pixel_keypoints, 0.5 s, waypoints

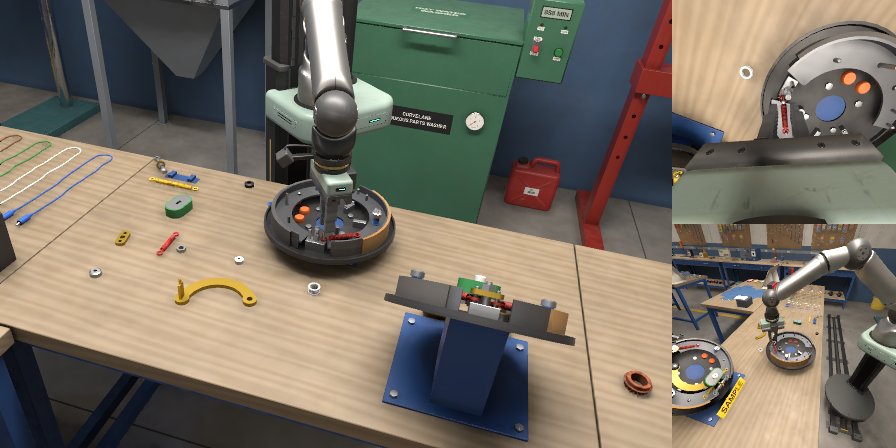R -16 -3 1077, -7 83 56, -31 -55 78, 17. Base. Camera 1507, 7 -83 -56

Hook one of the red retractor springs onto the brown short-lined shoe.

R497413499495503500490487500 B500500500
